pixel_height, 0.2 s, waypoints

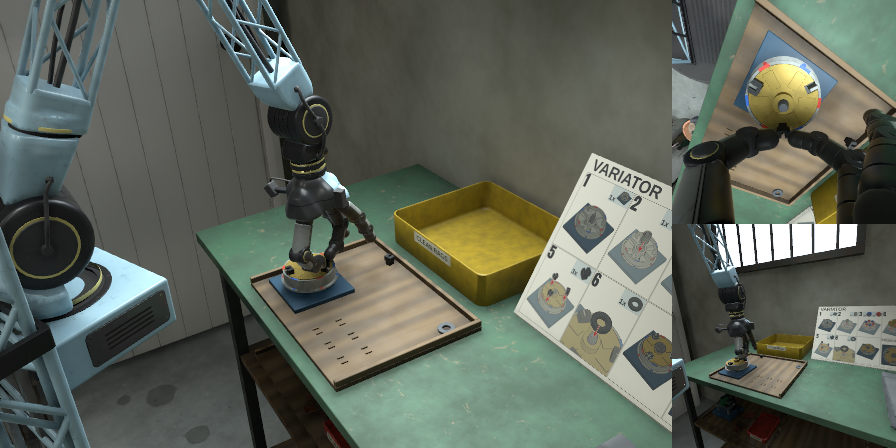R -78 682 1107, 6 100 -4, 55 0 83, 10, tips 0 -18 158, 30 108 169, 0 15 160, -30 109 169. Camera 759, -4 48 88, 100 9 0

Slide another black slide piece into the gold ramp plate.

R324262076500500500490t500502499i500500500m500496498r500500500
